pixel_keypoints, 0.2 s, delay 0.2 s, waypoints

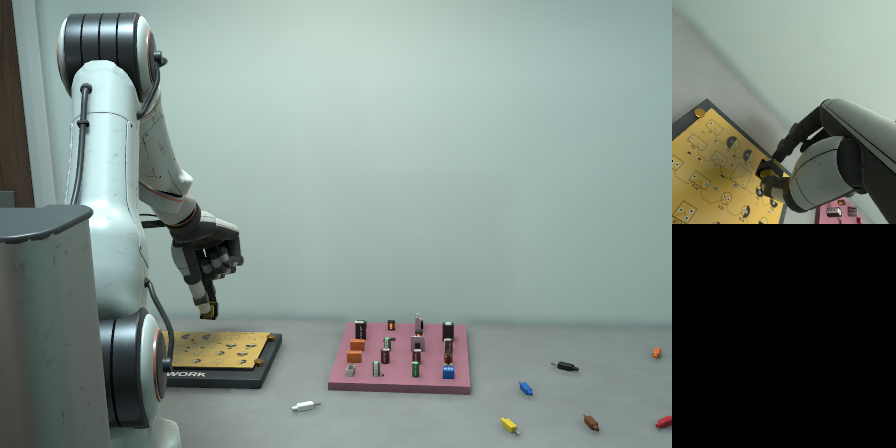R -232 144 1513, 25 94 25, 8 -27 96, 8, tips 31 45 178, 32 91 180, 8 57 91, -14 54 83, -30 53 77. Base. Camera 593, -3 -97 -23

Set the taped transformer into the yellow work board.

R354537502371628504373621500t500501500i500500500m500500500r499499501l501500500 B500500500
